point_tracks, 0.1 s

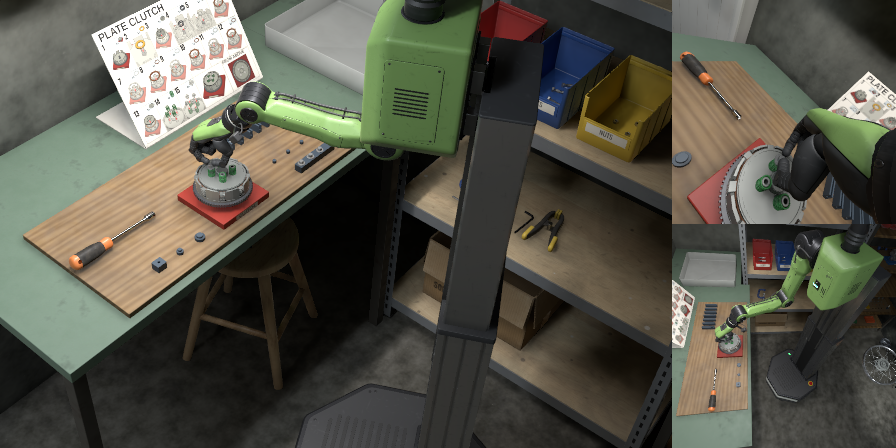R -280 -132 2089, -4 72 69, -92 -29 26, 0, tips 18 36 106, 18 56 109, 6 44 70, -10 43 62. Base. Camera 2317, 4 -73 -69
0: (207.1, 121.2, 2.006)
1: (214.1, 165.2, 2.086)
2: (206.2, 162.8, 2.091)
3: (0.018, 0.036, 0.106)
4: (0.018, 0.056, 0.109)
5: (0.006, 0.044, 0.070)
6: (-0.010, 0.043, 0.062)
base: (0.000, 0.000, 0.000)

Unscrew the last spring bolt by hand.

0: (207.2, 121.5, 2.007)
1: (214.3, 165.5, 2.087)
2: (206.3, 163.0, 2.092)
3: (0.016, 0.043, 0.103)
4: (0.020, 0.048, 0.105)
5: (0.006, 0.044, 0.069)
6: (-0.010, 0.042, 0.062)
